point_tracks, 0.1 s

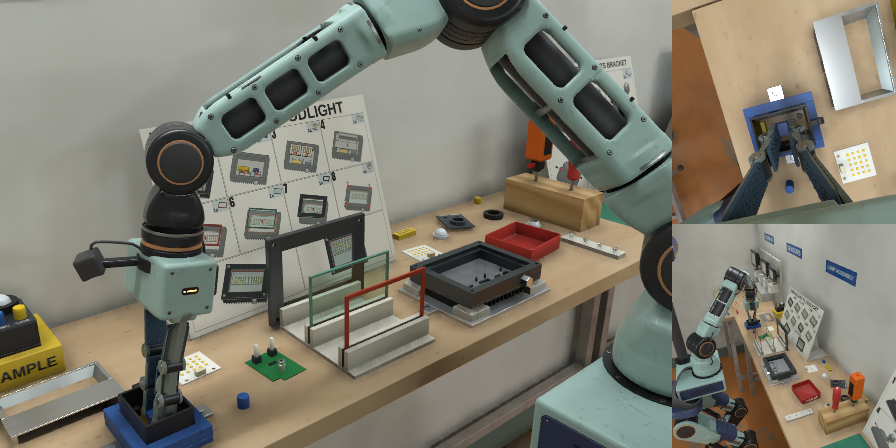R -197 201 737, -13 96 24, -63 -27 73, 14. Base. Camera 483, 0 -94 -35
0: (166.3, 302.6, 0.708)
1: (165.3, 409.9, 0.724)
2: (152.3, 395.6, 0.749)
base: (0.000, 0.000, 0.000)

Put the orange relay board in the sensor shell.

0: (165.7, 304.9, 0.709)
1: (168.6, 415.3, 0.720)
2: (149.8, 394.8, 0.756)
